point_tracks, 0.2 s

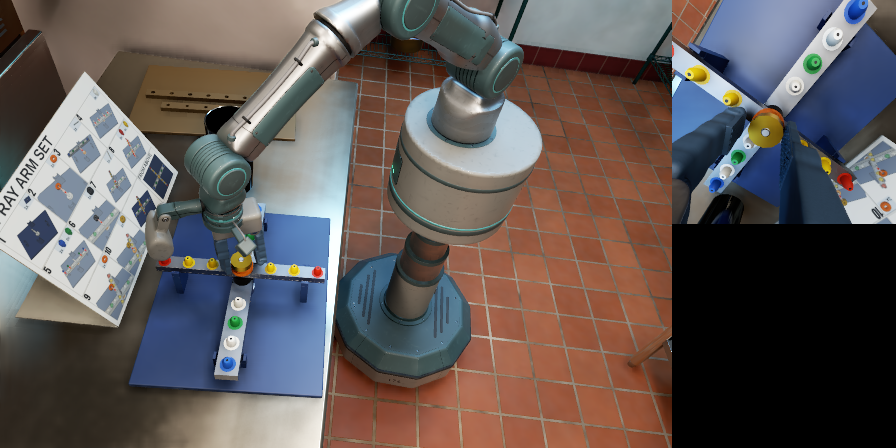R -198 74 928, -9 64 77, -93 21 -29, 47. Base. Camera 1777, 10 -64 -76
0: (223.8, 221.5, 0.836)
1: (246.7, 258.4, 0.938)
2: (210.8, 266.8, 0.919)
base: (0.000, 0.000, 0.000)

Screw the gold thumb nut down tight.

0: (226.7, 225.6, 0.831)
1: (244.9, 256.4, 0.940)
2: (216.6, 277.1, 0.905)
